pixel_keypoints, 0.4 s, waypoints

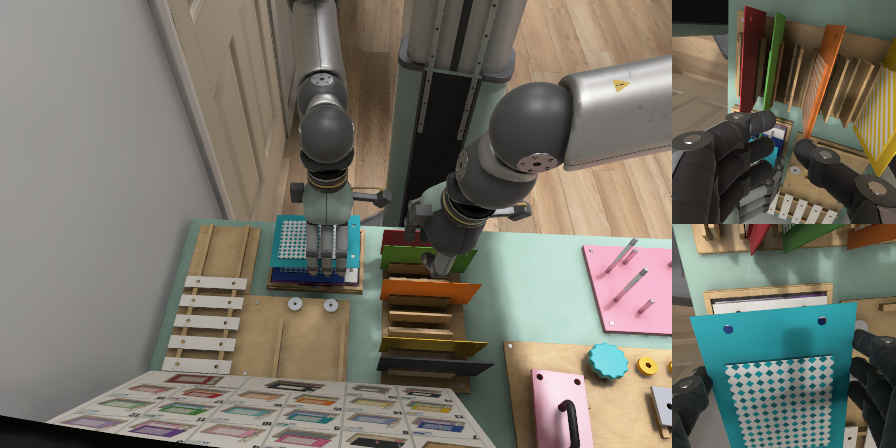R -11 27 845, 1 64 77, -5 77 -63, 106, tips 0 -65 145, 23 58 147, 0 59 147, -23 59 147. L 131 31 705, -12 36 93, 4 93 -36, 15, tips 0 17 144, 23 -15 146, 0 -15 147, -23 -16 146. Base. Camera 783, -2 -58 -82

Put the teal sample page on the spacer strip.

R491458514494489508489566523t500508502i500495501m500495501r500495501 L627447570610528549609493556t500501500i500501500m500501500r500501500 B500500500
